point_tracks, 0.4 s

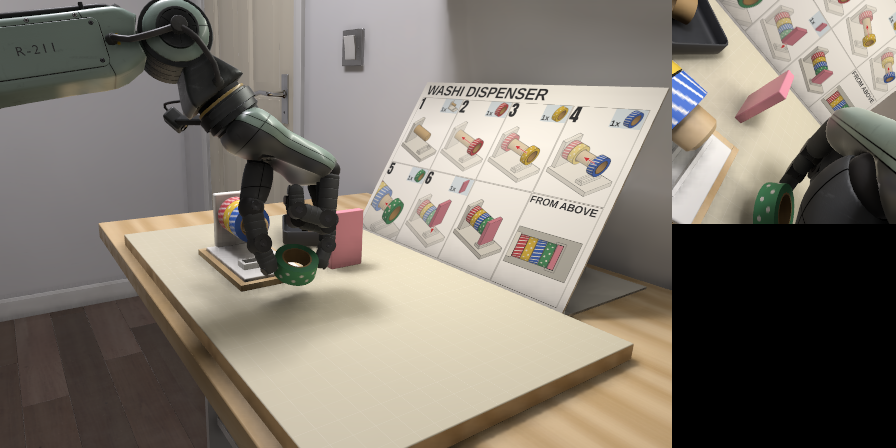R -45 37 590, 8 100 -3, 91 -6 42, 27, tips 19 23 149, 20 86 150, 8 52 80, -13 49 72. Camera 263, 3 -96 -27
0: (287.8, 150.6, 0.593)
1: (276.2, 256.8, 0.580)
2: (314.8, 253.2, 0.600)
3: (0.019, 0.023, 0.149)
4: (0.020, 0.086, 0.150)
5: (0.008, 0.052, 0.080)
6: (-0.013, 0.049, 0.072)

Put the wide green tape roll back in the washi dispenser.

0: (296.1, 144.7, 0.565)
1: (274.8, 247.1, 0.597)
2: (300.3, 244.8, 0.612)
3: (0.020, 0.040, 0.146)
4: (0.022, 0.070, 0.146)
5: (0.008, 0.053, 0.076)
6: (-0.013, 0.051, 0.067)
